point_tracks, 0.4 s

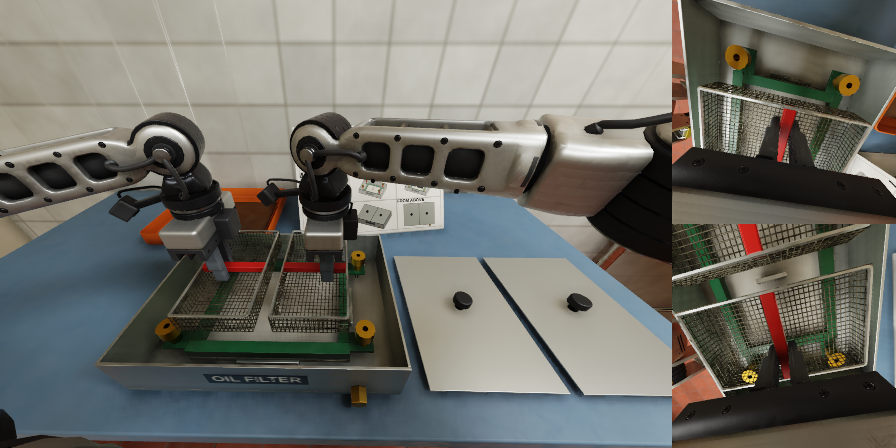R -14 77 381, 0 81 58, 2 -58 81, 13. L -191 77 383, 0 81 58, 1 -58 81, 13. Base. Head 19 36. Camera 402, 0 -81 -58
0: (324.7, 208.5, 0.311)
1: (326.0, 276.2, 0.367)
2: (327.0, 261.5, 0.394)
10: (198.0, 207.9, 0.313)
11: (227.2, 260.8, 0.396)
12: (218.9, 275.3, 0.369)
base: (0.000, 0.000, 0.000)
head: (0.330, 0.620)

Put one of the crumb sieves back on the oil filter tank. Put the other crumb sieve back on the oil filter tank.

0: (324.1, 237.8, 0.342)
1: (325.4, 292.9, 0.404)
2: (325.9, 283.9, 0.420)
10: (207.8, 236.9, 0.343)
11: (231.6, 283.3, 0.421)
12: (227.1, 292.2, 0.404)
